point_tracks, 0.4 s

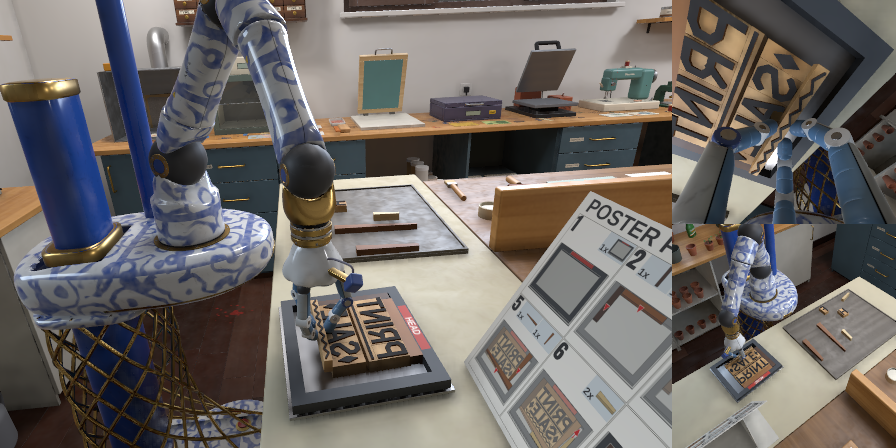R -30 161 670, 3 93 38, -98 10 -15, 15, tips 0 -17 147, 13 8 146, -12 8 146. Base. Camera 452, -4 -92 -39
0: (311.9, 256.7, 0.625)
1: (327.0, 323.2, 0.673)
2: (305.0, 326.1, 0.668)
3: (0.000, -0.017, 0.147)
4: (0.013, 0.008, 0.146)
5: (-0.012, 0.008, 0.146)
base: (0.000, 0.000, 0.000)

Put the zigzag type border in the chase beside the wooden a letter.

0: (304.4, 258.7, 0.625)
1: (316.1, 325.6, 0.671)
2: (303.1, 327.5, 0.668)
3: (0.000, -0.012, 0.145)
4: (0.012, 0.005, 0.145)
5: (-0.011, 0.004, 0.145)
